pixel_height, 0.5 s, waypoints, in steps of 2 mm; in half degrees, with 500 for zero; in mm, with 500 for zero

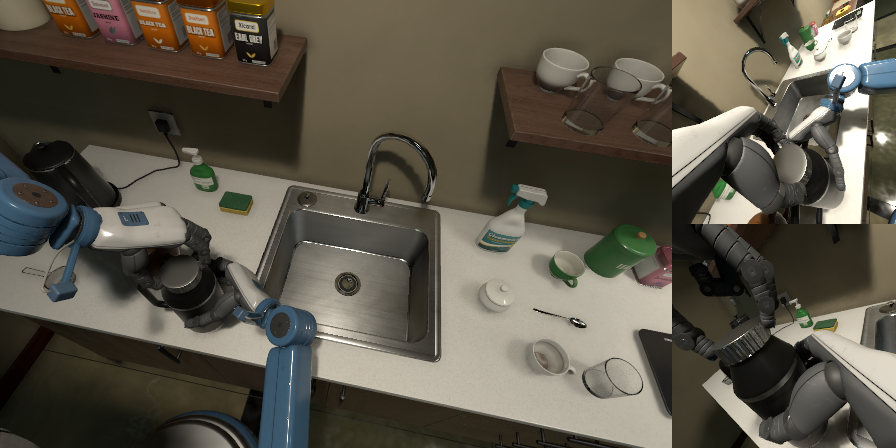R -293 755 324, -89 45 -9, -11 -1 99, 105, tips 23 3 177, 29 128 178, 6 130 178, -18 129 172, -40 128 155. L -293 618 325, 0 100 1, -81 0 -58, 68, tips 28 -20 177, 33 -111 178, 7 -108 178, -15 -61 79, -31 -60 72. Camera 1775, 5 81 59, 100 -6 0

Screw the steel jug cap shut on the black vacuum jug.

R196296510497495500503t500499500i500501500m500501500r500501500l500502499 L177269579499494499502t500501500i500499500m500499500r500500500l501501501
